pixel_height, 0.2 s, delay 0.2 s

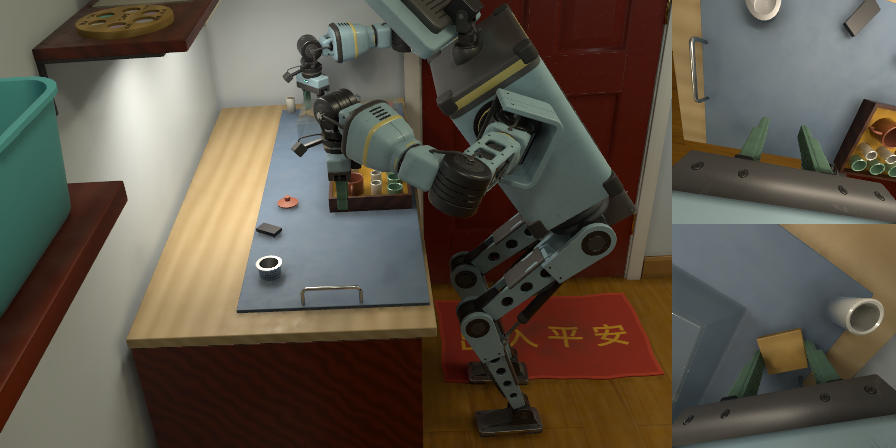R -133 909 2234, 0 100 0, -66 0 75, 56. L -40 775 1394, 0 100 1, 4 -1 100, 41. Base. Camera 931, -4 52 86, 100 7 0

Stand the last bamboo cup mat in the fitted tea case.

R314108027500500500489 L342196156499504500486 B500500500
